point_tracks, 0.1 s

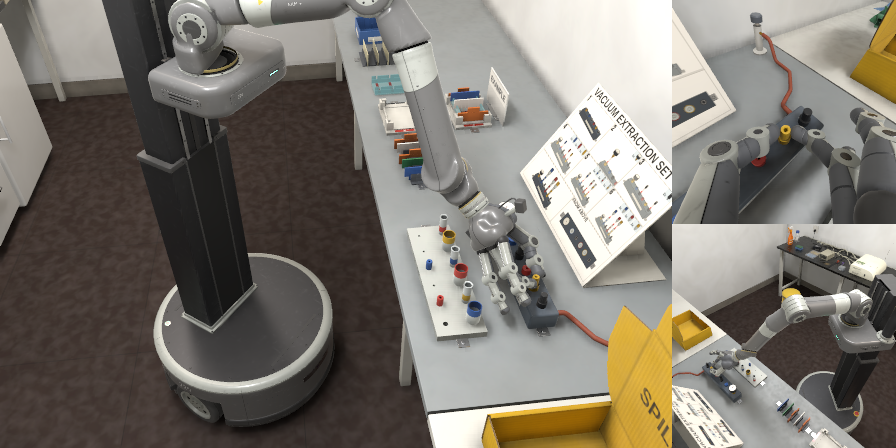R 410 105 1257, 65 76 -1, -62 52 -59, 14, tips 0 -18 175, 30 95 176, 0 19 178, -30 95 176. Base. Camera 1006, -3 -75 -67
0: (494.2, 229.6, 1.258)
1: (534.9, 268.9, 1.267)
2: (527.9, 278.1, 1.247)
3: (0.000, -0.018, 0.175)
4: (0.030, 0.095, 0.176)
5: (0.000, 0.019, 0.178)
6: (-0.030, 0.095, 0.176)
base: (0.000, 0.000, 0.000)

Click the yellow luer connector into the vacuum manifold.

0: (494.7, 226.4, 1.252)
1: (536.5, 264.7, 1.264)
2: (527.7, 276.3, 1.239)
3: (0.000, -0.023, 0.175)
4: (0.030, 0.115, 0.165)
5: (0.000, 0.022, 0.177)
6: (-0.030, 0.116, 0.164)
